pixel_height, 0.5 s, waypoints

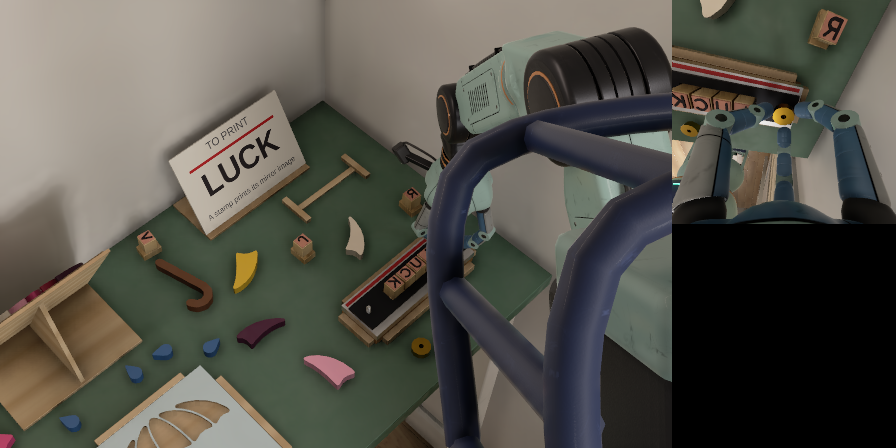R 170 1099 797, -1 100 0, 90 0 44, 29, tips 0 -22 146, 20 11 146, -19 12 146. Camera 1152, 1 80 59, 100 -1 0

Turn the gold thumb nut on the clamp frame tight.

R450231053500368499501t500499501i501501501m499500501
